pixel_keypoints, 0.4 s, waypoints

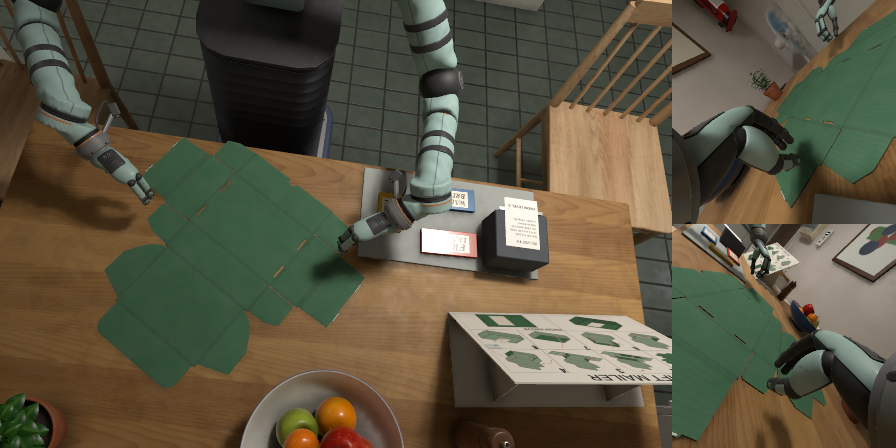R -394 -64 946, 11 53 84, 71 55 -44, 16, tips 13 25 104, 18 54 106, 3 53 105. L 26 41 962, -41 46 78, 77 -28 58, 16, tips 13 -25 105, 18 -53 106, 3 -54 105. Base. Camera 977, 12 -34 -93

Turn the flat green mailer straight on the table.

R287397501313450498321460500t500500500i500500500m500500500 L539487500517525498506531502t500500500i500500500m500500500 B501500500
